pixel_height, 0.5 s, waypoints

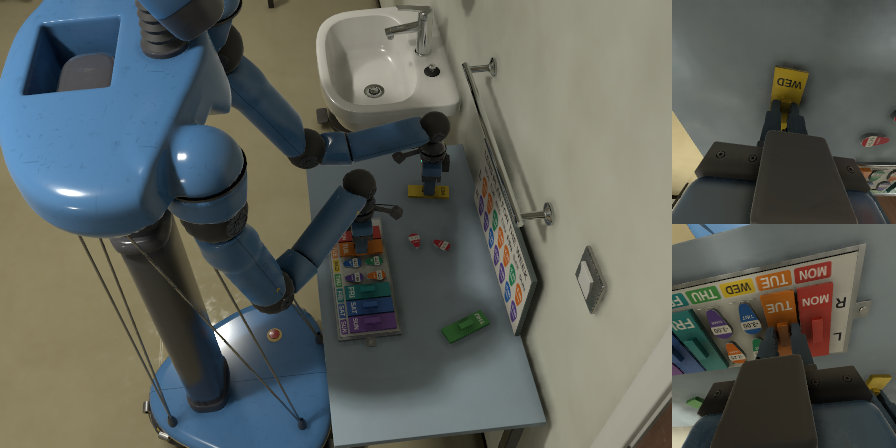R 7 1411 1059, 0 100 0, -10 0 99, 22. L 195 1418 1249, 0 100 -1, -7 -1 -100, 13. Base. Camera 1440, -3 78 62, 100 4 0

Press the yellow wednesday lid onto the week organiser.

R367243053500524500504 L424182060500528500495 B500500500
